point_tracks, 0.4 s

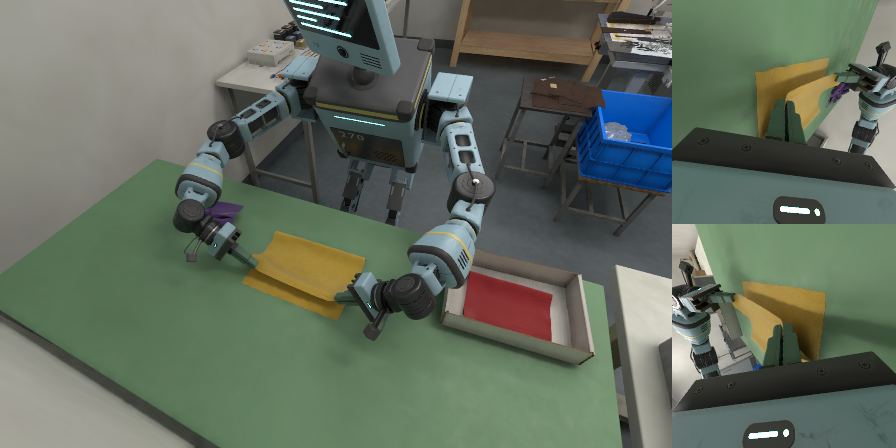R -230 108 874, 77 62 18, -56 49 67, 2. L 12 186 789, -70 18 69, -51 -80 -30, 2. Base. Camera 751, -5 -68 -73
0: (215.6, 235.6, 0.853)
1: (253.3, 260.6, 0.867)
2: (250.3, 263.8, 0.882)
10: (377.8, 296.3, 0.706)
11: (337.6, 294.2, 0.786)
12: (342.0, 300.6, 0.792)
base: (0.000, 0.000, 0.000)

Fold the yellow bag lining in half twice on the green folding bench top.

0: (215.1, 239.3, 0.853)
1: (252.3, 264.8, 0.870)
2: (249.6, 267.2, 0.885)
10: (376.1, 300.2, 0.707)
11: (336.9, 299.1, 0.788)
12: (341.4, 304.6, 0.794)
